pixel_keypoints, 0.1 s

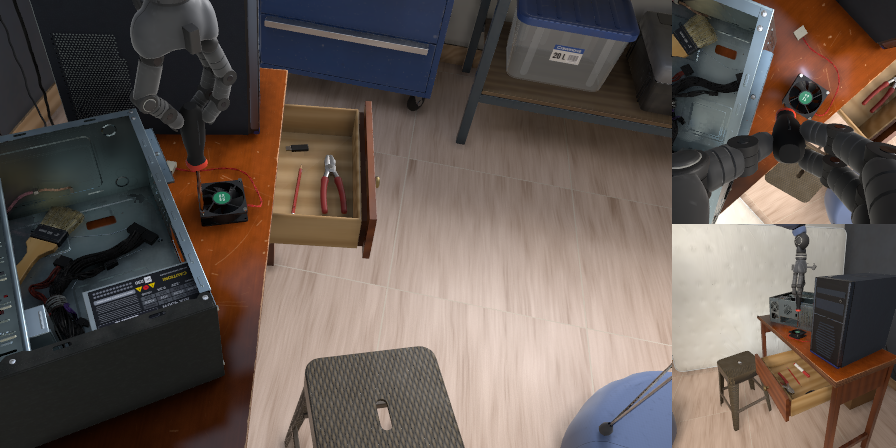R -210 -158 848, -6 66 75, 75 -47 47, 22, tips 0 -20 174, 15 24 176, -15 24 177. Camera 1470, 8 -66 -75

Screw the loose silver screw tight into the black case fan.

R342231519344345523362341507t500529486i500476491m500474490
